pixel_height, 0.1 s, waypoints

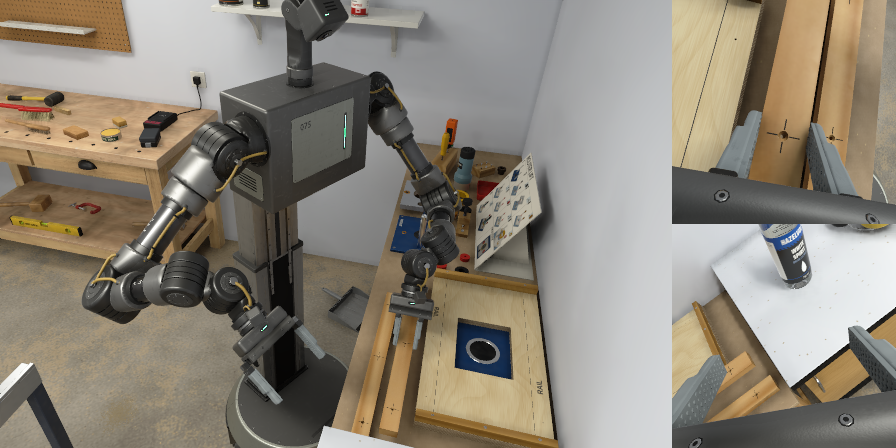R -53 759 607, 68 57 -46, -63 13 -77, 110. L 205 979 890, -14 82 -55, -97 0 26, 40. Base. Camera 1064, 1 56 83, 100 -2 0

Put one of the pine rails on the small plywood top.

R297373306500499500500 L425317114499499501490 B500500500
